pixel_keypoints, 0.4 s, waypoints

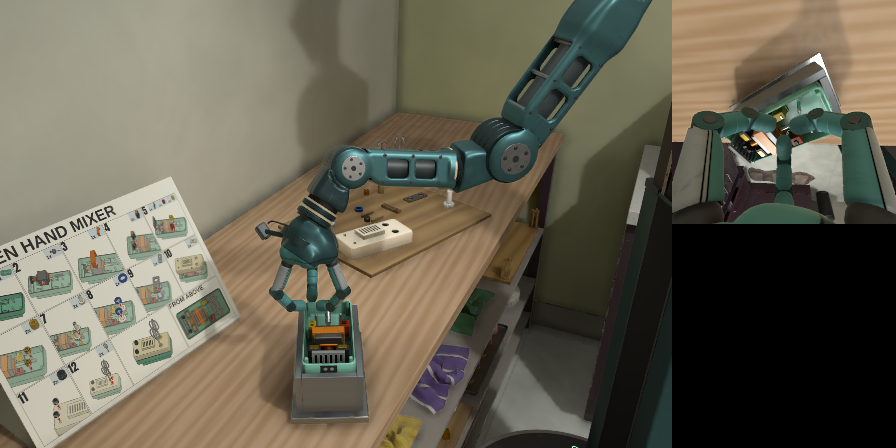R -40 138 1021, 2 92 38, 87 -20 46, 19, tips 0 -19 136, 14 8 135, -16 9 136. Base. Camera 702, -1 -89 -45

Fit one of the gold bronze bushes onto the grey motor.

R473524500464629499486618501t500500501i502501502m499501500 B500500496
